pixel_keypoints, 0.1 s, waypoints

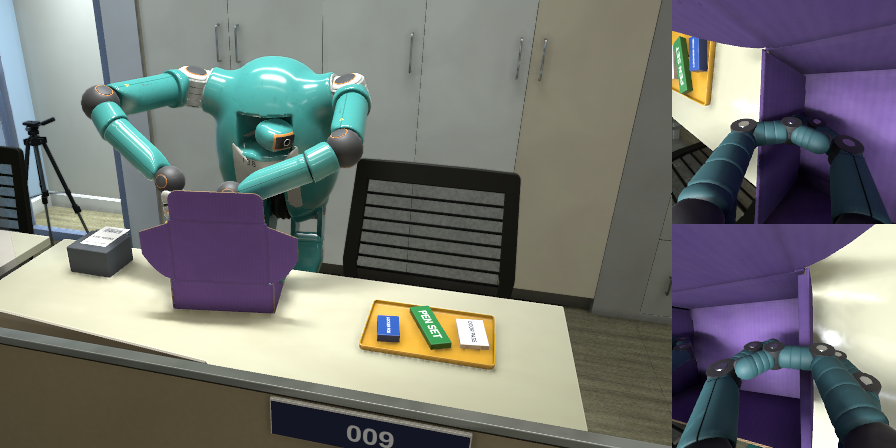R -353 124 1436, 21 98 4, -97 20 14, 2, tips 0 -12 142, 12 -24 96, -12 39 145. L -148 140 1428, 46 89 1, -86 44 24, 0, tips 0 15 144, 12 23 97, -12 -12 143. Base. Camera 762, 2 -91 -41

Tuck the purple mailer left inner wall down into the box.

R346513505362581505351584506t500499500i500504508m500496500 L422520497435591501443588502t500491497i500496507m500519489 B500500500
